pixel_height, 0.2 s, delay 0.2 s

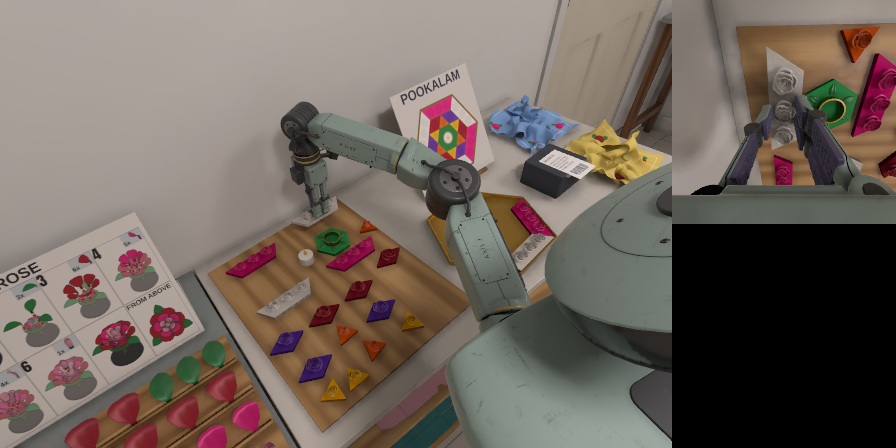R -131 683 802, 0 100 0, 60 0 -80, 27. Base. Camera 761, -8 68 72, 99 12 0

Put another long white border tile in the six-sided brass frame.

R346196093500520500473 B500500500
